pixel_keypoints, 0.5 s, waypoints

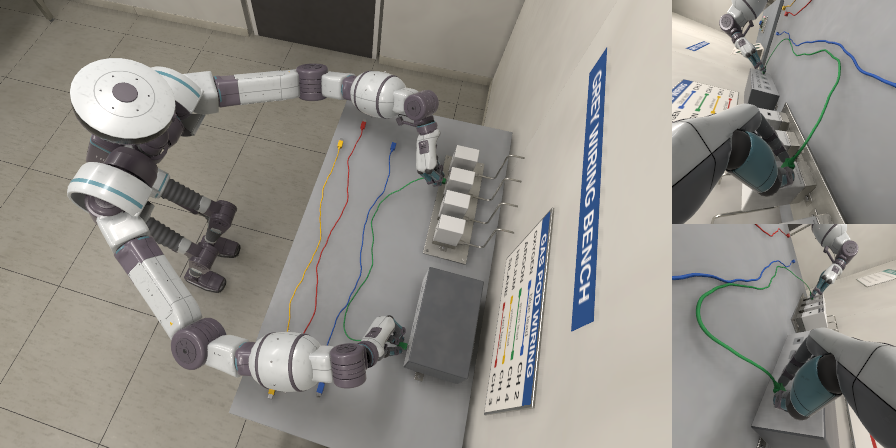R 180 339 1229, 61 48 64, 28 -88 39, 1, tips 23 43 153, 26 74 155, 9 56 79. L 345 -153 1442, 59 51 63, 28 -86 43, 1, tips 23 -43 153, 25 -74 154, 9 -55 78. Base. Camera 1321, -2 -44 -90

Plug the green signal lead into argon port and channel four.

R544660503566683504567676501t501522492i502478492m500500500 L590400501606430500606435503t501479493i503521491m500500500 B500500500
